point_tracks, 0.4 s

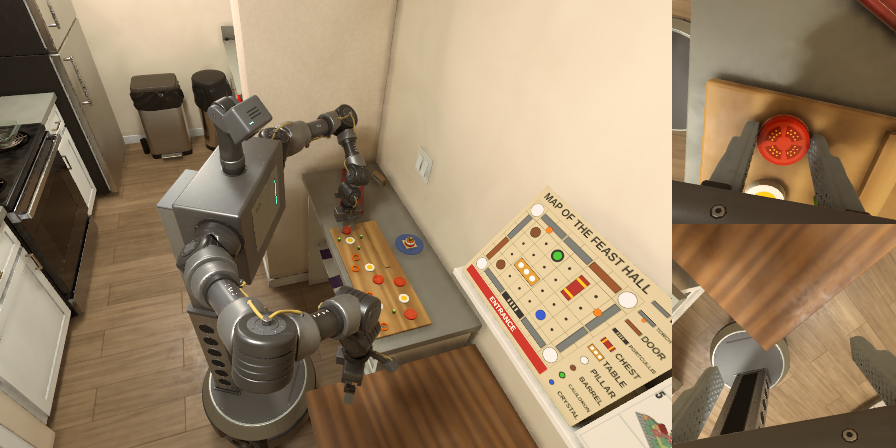R 42 385 986, -4 72 69, -19 67 -72, 110. L 46 22 1707, -4 72 69, 96 -17 24, 43. Base. Camera 1217, 4 -72 -69
0: (355.3, 351.6, 0.903)
1: (355.4, 351.8, 1.032)
2: (347.1, 400.7, 0.939)
10: (347.3, 207.4, 1.624)
11: (352.4, 226.7, 1.715)
12: (338.6, 229.2, 1.700)
base: (0.000, 0.000, 0.000)

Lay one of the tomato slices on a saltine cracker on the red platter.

0: (355.3, 351.6, 0.903)
1: (355.5, 351.8, 1.032)
2: (347.2, 400.8, 0.939)
10: (348.2, 202.0, 1.620)
11: (353.1, 221.6, 1.710)
12: (339.5, 224.0, 1.695)
